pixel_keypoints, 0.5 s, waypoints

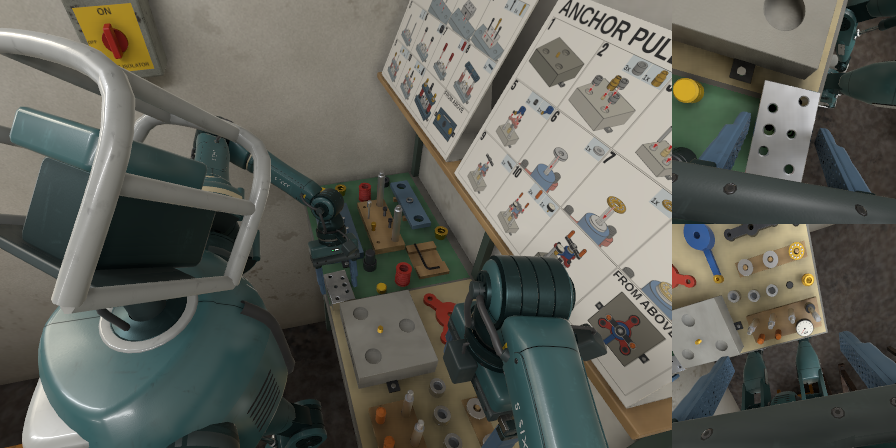R 167 209 472, 3 72 69, 16 68 -72, 110. L 6 148 933, 12 92 38, -96 20 -17, 68. Base. Camera 1605, -3 -72 -69

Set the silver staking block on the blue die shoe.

R658677501 L495528509 B500500500
